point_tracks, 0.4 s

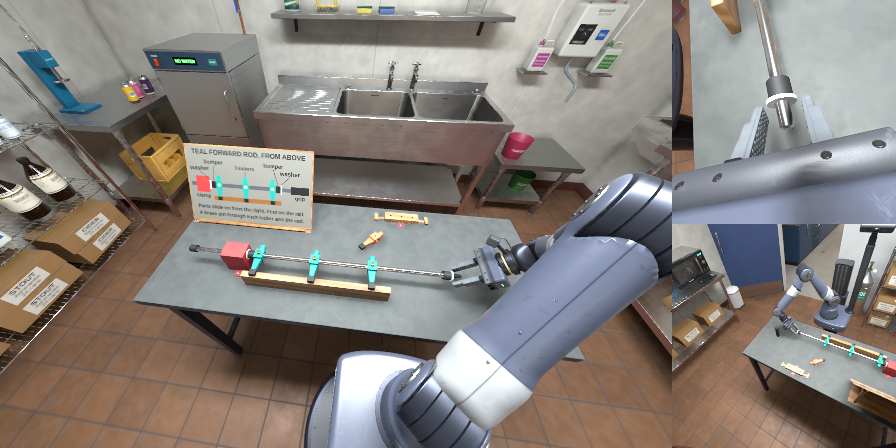R 361 159 676, -70 41 59, 13 -74 66, 39. Base. Head 8 48. Camera 1526, 0 -67 -74
0: (499.8, 263.6, 0.606)
1: (457.1, 284.6, 0.656)
2: (452.6, 267.0, 0.696)
base: (0.000, 0.000, 0.000)
head: (0.140, 0.838)

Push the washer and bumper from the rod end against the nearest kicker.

0: (503.0, 263.7, 0.605)
1: (460.0, 284.8, 0.656)
2: (455.3, 267.1, 0.695)
